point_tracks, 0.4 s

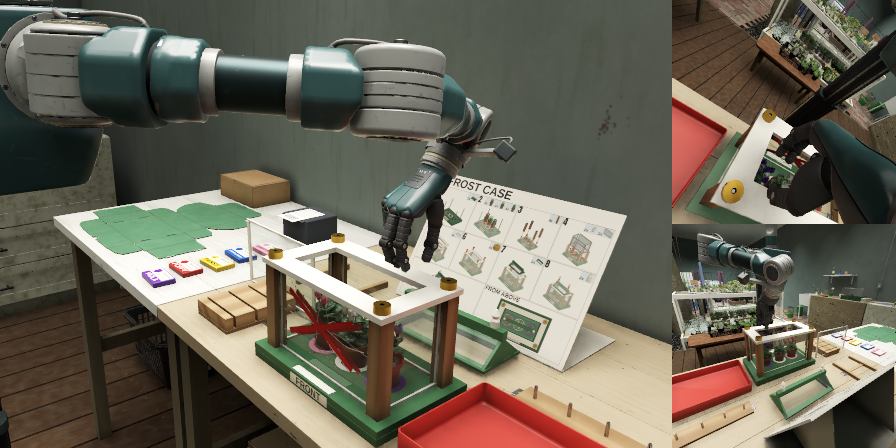R 120 52 907, 0 95 31, -82 18 -55, 36, tips 15 22 125, 24 73 125, 6 72 125, -10 40 66, -21 39 59. Base. Camera 565, 1 -95 -30
0: (416.9, 180.5, 0.869)
1: (426.8, 252.9, 0.922)
2: (399.7, 260.5, 0.891)
3: (0.015, 0.022, 0.125)
4: (0.024, 0.073, 0.125)
5: (0.006, 0.072, 0.125)
6: (-0.010, 0.040, 0.066)
7: (-0.021, 0.039, 0.059)
base: (0.000, 0.000, 0.000)

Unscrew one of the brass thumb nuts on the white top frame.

0: (397.3, 190.8, 0.810)
1: (413.8, 274.0, 0.840)
2: (374.9, 269.9, 0.853)
7: (-0.020, 0.039, 0.058)
